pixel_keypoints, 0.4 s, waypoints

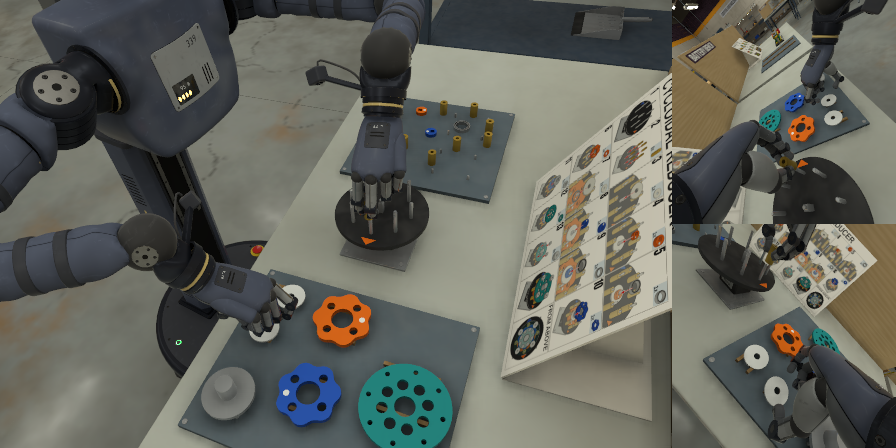R -116 145 804, 10 68 73, 99 1 -14, 32, tips 15 15 108, 16 79 109, 6 43 75, -10 40 66, -22 39 60. L 51 -31 813, 7 72 69, 19 -69 70, 5, tips 15 -38 124, 24 -58 125, 5 -58 125, -10 -43 56, -22 -42 51. Base. Camera 707, -9 -68 -73

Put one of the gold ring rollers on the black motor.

R406568500407639500442640500t500500500i500500500m500500500r500500500l500500500 L532376509534466505533478509t502483494i498509497m500508496r500501500l501501500 B500500500
